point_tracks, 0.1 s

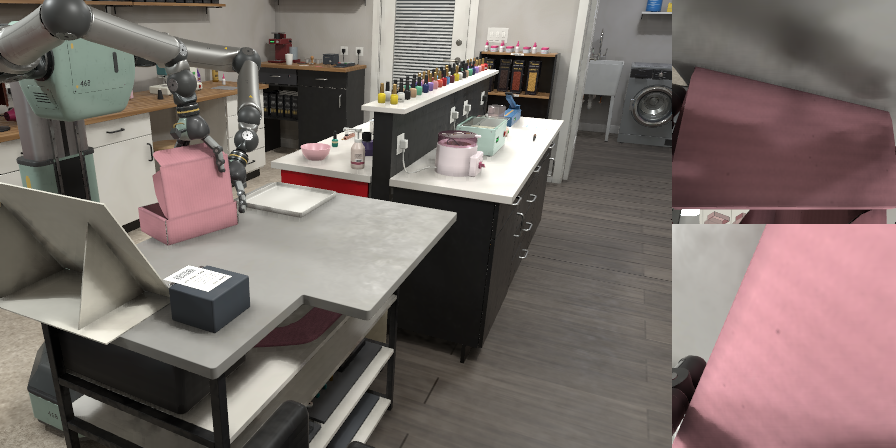R -374 -154 1545, 14 94 32, -97 6 24, 99, tips 0 -59 145, 23 57 147, 0 57 147, -23 57 147. L -350 -55 1662, -29 89 -35, 91 15 -38, 126, tips 0 81 141, 23 -67 148, 0 -83 140, -23 -85 139. Base. Camera 588, 1 -93 -36
0: (190.6, 124.7, 1.506)
1: (220.0, 165.7, 1.531)
2: (181.0, 169.4, 1.559)
3: (0.000, -0.059, 0.145)
4: (0.023, 0.057, 0.147)
5: (0.000, 0.057, 0.147)
6: (-0.023, 0.057, 0.147)
10: (232.4, 170.2, 1.704)
11: (238.6, 207.9, 1.634)
12: (198.0, 201.2, 1.690)
13: (0.000, 0.081, 0.141)
14: (0.023, -0.067, 0.148)
15: (0.000, -0.083, 0.140)
16: (-0.023, -0.085, 0.139)
base: (0.000, 0.000, 0.000)

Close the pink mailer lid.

0: (191.5, 124.6, 1.506)
1: (221.1, 165.5, 1.531)
2: (181.9, 169.4, 1.559)
4: (0.023, 0.058, 0.147)
5: (0.000, 0.058, 0.147)
10: (232.3, 170.4, 1.704)
11: (239.0, 208.0, 1.634)
12: (198.1, 201.6, 1.689)
13: (0.000, 0.078, 0.142)
14: (0.023, -0.064, 0.148)
15: (0.000, -0.080, 0.142)
16: (-0.023, -0.081, 0.141)
